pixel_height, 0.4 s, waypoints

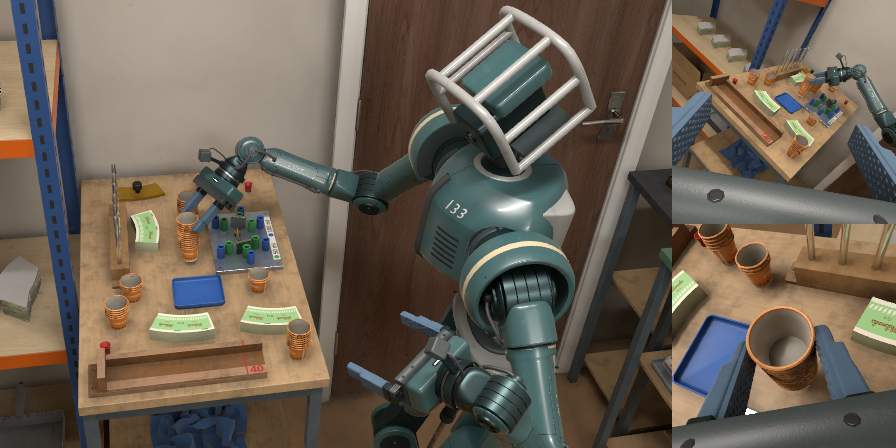R -244 1174 1571, -58 61 -53, -67 1 74, 48. L 132 892 919, -70 20 69, 66 -20 73, 110. Base. Camera 1287, 4 59 80, 100 -7 0

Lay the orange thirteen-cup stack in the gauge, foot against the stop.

R188231154530466492497 L382344395 B500500500
